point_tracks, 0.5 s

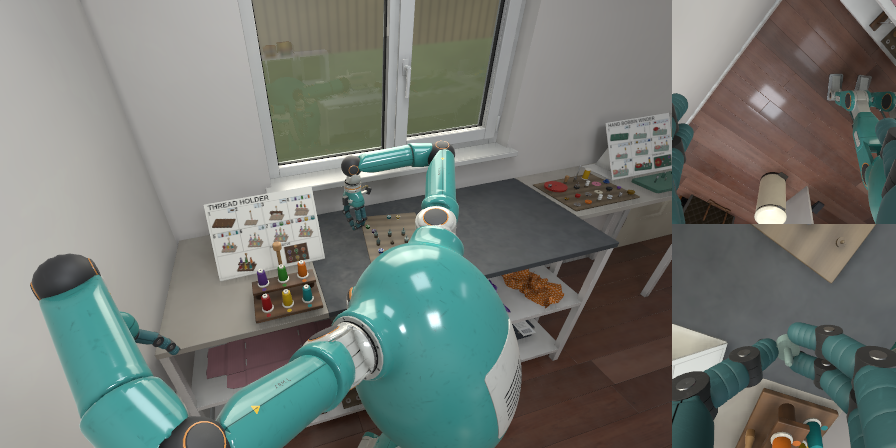R 69 2 1265, 7 84 55, 65 38 -66, 6, tips 0 -12 145, 12 11 147, -12 10 146. L -353 271 591, 6 83 56, 60 -48 65, 126, tips 0 75 145, 12 -74 147, -12 -74 147. Base. Camera 892, -6 -83 -56
0: (352.2, 195.2, 1.199)
1: (351.1, 222.1, 1.273)
2: (355.9, 224.7, 1.256)
3: (0.000, -0.012, 0.145)
4: (0.012, 0.011, 0.147)
5: (-0.012, 0.010, 0.146)
10: (103.0, 333.3, 0.525)
11: (171.1, 347.9, 0.639)
12: (88.5, 412.8, 0.544)
13: (0.000, 0.075, 0.145)
14: (0.012, -0.074, 0.147)
15: (-0.012, -0.074, 0.147)
base: (0.000, 0.000, 0.000)

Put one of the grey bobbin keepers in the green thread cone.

0: (317.8, 191.2, 1.111)
1: (319.2, 221.1, 1.181)
2: (324.0, 222.4, 1.172)
3: (0.000, -0.001, 0.140)
4: (0.012, 0.001, 0.142)
5: (-0.012, 0.002, 0.143)
10: (103.0, 333.2, 0.524)
11: (171.1, 347.8, 0.638)
12: (88.5, 412.7, 0.544)
